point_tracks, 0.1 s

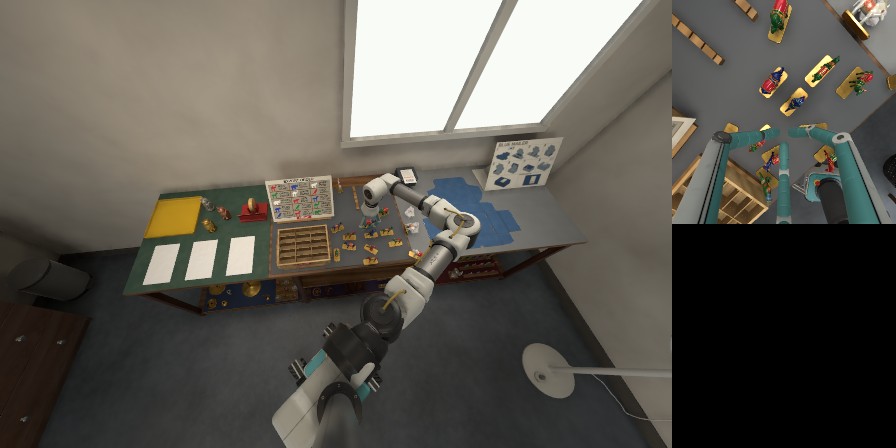R 157 14 1174, -1 53 85, 33 80 -50, 15, tips 0 -14 199, 12 7 199, -13 7 200. Base. Head -44 58. Camera 1144, 0 -52 -85
0: (367.9, 212.6, 1.072)
1: (363.6, 222.9, 1.183)
2: (366.3, 228.3, 1.166)
3: (0.000, -0.014, 0.199)
4: (0.012, 0.007, 0.199)
5: (-0.013, 0.007, 0.200)
base: (0.000, 0.000, 0.000)
head: (-0.765, 1.013)

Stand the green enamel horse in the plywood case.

0: (383.6, 212.6, 1.091)
1: (378.6, 222.6, 1.202)
2: (380.3, 228.2, 1.184)
3: (0.000, -0.013, 0.199)
4: (0.012, 0.007, 0.200)
5: (-0.012, 0.007, 0.200)
head: (-0.763, 1.013)
